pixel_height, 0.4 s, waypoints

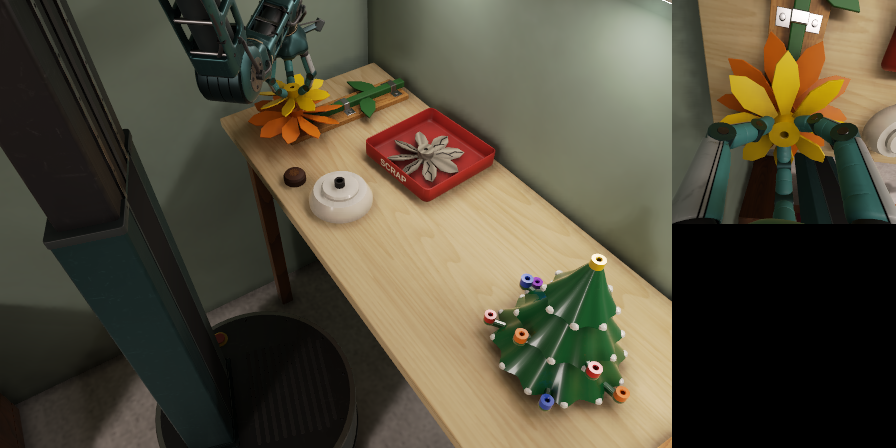R -140 683 1063, 0 100 0, 15 0 -99, 27, tips 0 -21 152, 19 11 152, -20 11 152. Base. Camera 805, -4 73 68, 100 6 0

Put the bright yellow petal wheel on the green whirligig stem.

R291090112500500500485t500533480i463476470m537477470 B500500500
